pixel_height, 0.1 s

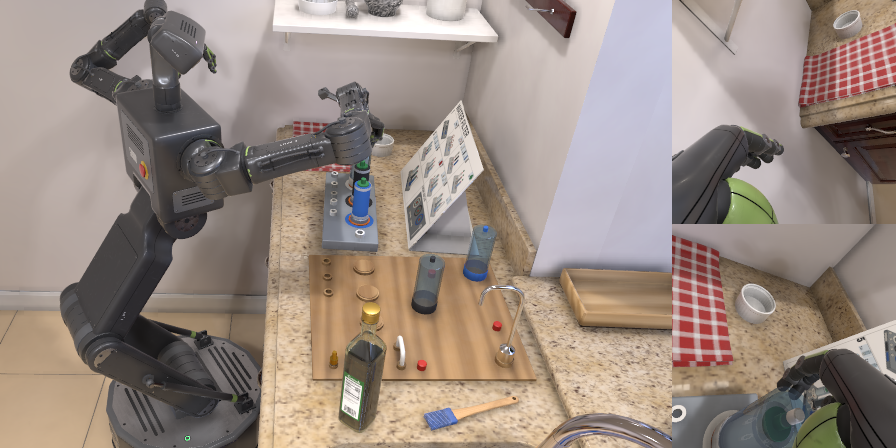R 133 865 1648, 0 100 0, 59 0 81, 66, tips 14 6 125, 24 87 126, 7 87 125, -10 40 66, -21 40 59. L -388 771 1908, 1 100 0, -83 0 -55, 96, tips 15 12 123, 21 -106 124, 4 -106 125, -13 -107 122, -28 -104 102. Base. Camera 1022, 4 57 82, 100 -7 0

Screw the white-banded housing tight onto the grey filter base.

R361147156500459500499t500499500i500500500m500500500r500500500l500499501 L195071250 B500500500
